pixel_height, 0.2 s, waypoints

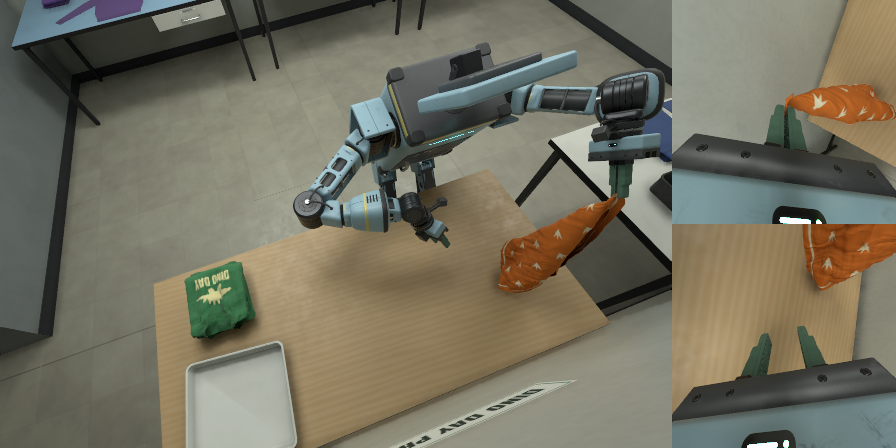R 287 969 461, 57 81 -17, 55 -53 -65, 38. L 594 615 400, 6 63 -77, -24 76 60, 3. Base. Camera 1131, -6 87 49, 100 7 0

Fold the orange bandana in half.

R440241161500500501500 L619191516500500500502 B500500500
